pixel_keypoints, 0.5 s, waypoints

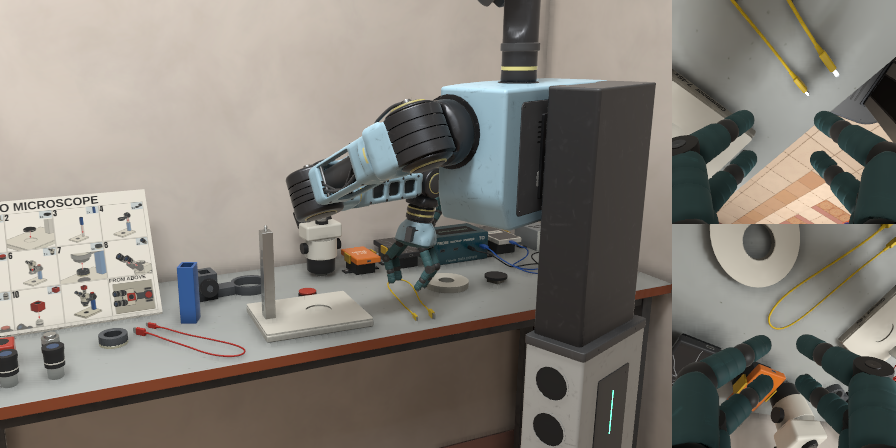R 220 -6 1802, -35 94 2, -37 -12 -92, 18, tips 18 -17 131, 19 17 131, -19 17 131, -19 -17 131. L 158 121 1549, -15 97 20, 87 22 -44, 45, tips 19 31 131, 19 -31 131, -19 -31 131, -19 30 131. Base. Camera 607, -1 -97 -25

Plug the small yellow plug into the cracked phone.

R602429501587496500583493500t500500500i500500500m500500500r500499500 L582520504597600513565601490t500500500i500500500m500500500r500501500 B500500500
